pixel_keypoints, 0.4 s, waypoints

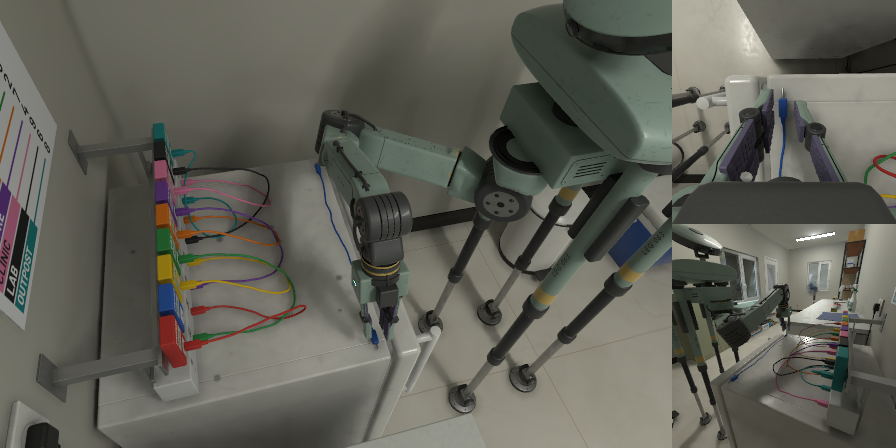R 74 185 833, 2 80 60, -97 16 -19, 22. Base. Camera 821, 5 -62 -78

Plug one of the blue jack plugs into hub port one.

R537582545546648542525655542 B500500500
